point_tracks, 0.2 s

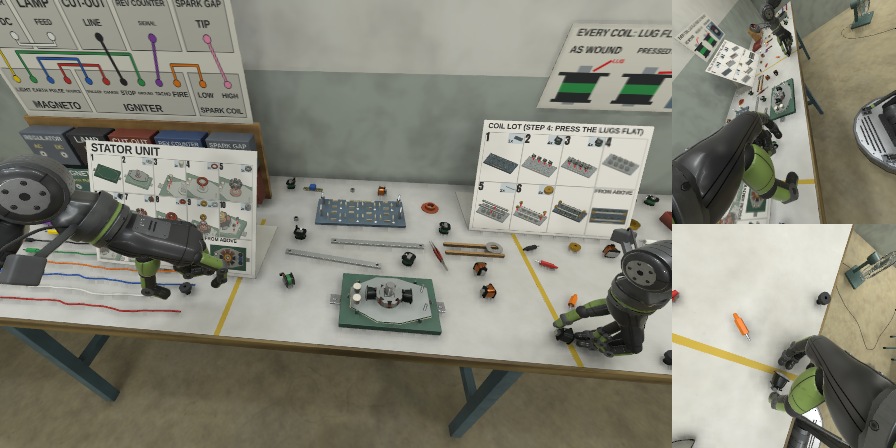R 471 214 597, -47 54 70, 82 55 13, 44, tips 15 17 124, 24 76 125, 6 77 125, -10 40 66, -21 39 59. L -220 101 457, 0 76 65, -96 17 -20, 37, tips 15 -11 114, 15 -83 115, 6 -43 74, -10 -40 66, -21 -39 60. Base. Head 6 41. Camera 1383, 0 -75 -66
0: (642.9, 310.3, 0.513)
1: (559.7, 322.3, 0.592)
2: (582.7, 338.5, 0.601)
3: (0.015, 0.017, 0.124)
4: (0.024, 0.076, 0.125)
5: (0.006, 0.077, 0.125)
6: (-0.010, 0.040, 0.066)
7: (-0.021, 0.039, 0.059)
10: (161.0, 230.9, 0.379)
11: (170.6, 293.0, 0.451)
12: (210.5, 284.9, 0.463)
13: (0.015, -0.011, 0.114)
14: (0.015, -0.083, 0.115)
15: (0.006, -0.043, 0.074)
16: (-0.010, -0.040, 0.066)
17: (-0.021, -0.039, 0.060)
base: (0.000, 0.000, 0.000)
head: (0.099, 0.719)

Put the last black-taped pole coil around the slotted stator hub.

0: (642.4, 310.5, 0.513)
1: (560.5, 323.4, 0.593)
2: (581.1, 337.8, 0.601)
3: (0.015, 0.022, 0.124)
4: (0.024, 0.071, 0.125)
5: (0.006, 0.073, 0.125)
10: (160.8, 231.0, 0.379)
11: (170.4, 293.1, 0.452)
12: (210.4, 284.9, 0.463)
15: (0.006, -0.044, 0.074)
head: (0.101, 0.718)
